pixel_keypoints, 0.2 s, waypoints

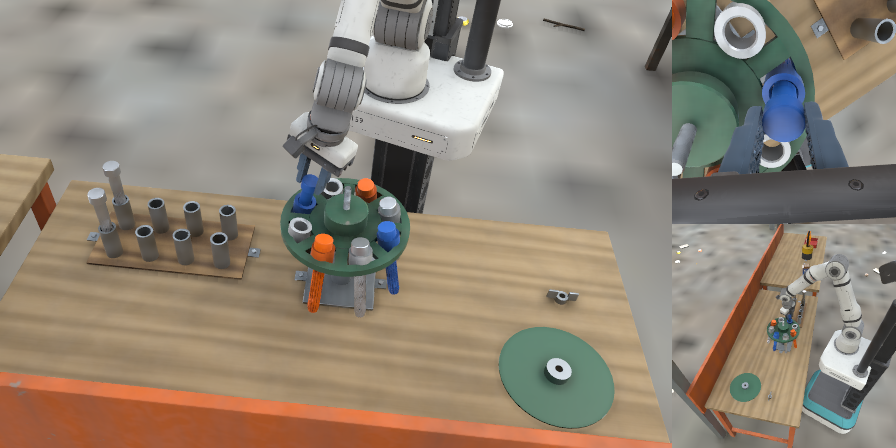R -45 -77 1119, -23 60 77, -81 -56 20, 30. Base. Camera 992, 4 -69 -72

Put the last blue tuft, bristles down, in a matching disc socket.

R483384523478461522461444520 B500500500
